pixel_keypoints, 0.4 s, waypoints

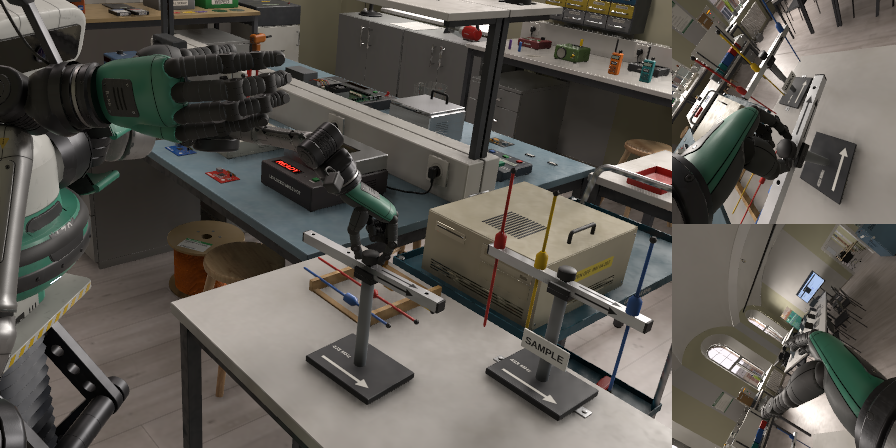R -82 -153 649, 87 -29 40, 48 31 -82, 96, tips 15 -12 123, 21 106 124, 4 106 125, -13 107 122, -28 104 102. L 63 56 1242, -8 90 42, -100 -5 -8, 12, tips 7 -26 124, 23 -63 125, 7 -44 69, -10 -42 62, -21 -40 56. Base. Camera 822, 7 -90 -42

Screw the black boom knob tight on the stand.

R284293501 L541453501528545501541546500t492495500i508504500m500500500r500500500l500500500 B500500500
